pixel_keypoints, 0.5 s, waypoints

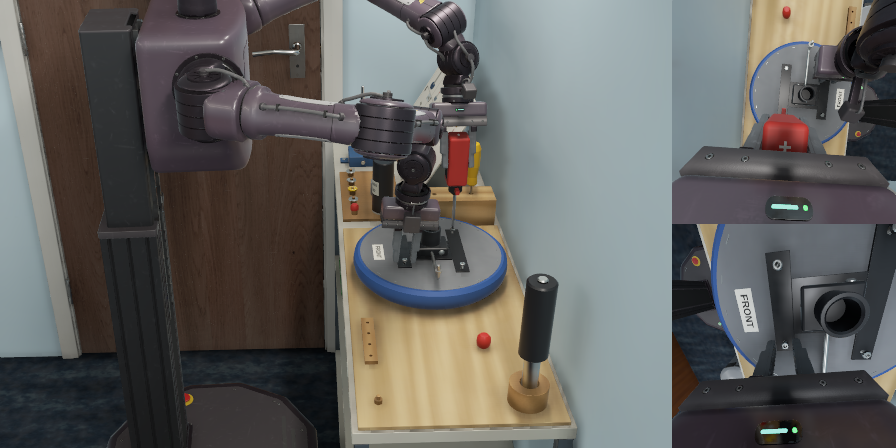R 138 63 1811, -7 87 49, 100 5 6, 24. L 249 -127 1834, 2 99 16, -100 2 -3, 42. Base. Camera 1035, 0 -87 -50

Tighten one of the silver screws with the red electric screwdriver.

R597453455578534457604536457 L620323503607411503632410503 B500500500
